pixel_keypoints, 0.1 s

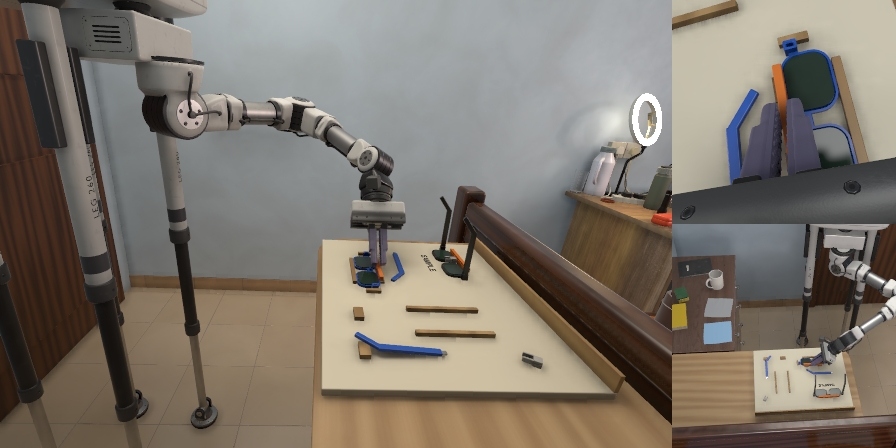R 87 71 691, -1 93 -37, -100 -3 -4, 7. Base. Camera 348, 6 -93 -35

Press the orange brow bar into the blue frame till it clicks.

R539474502546554502536553503 B500500500
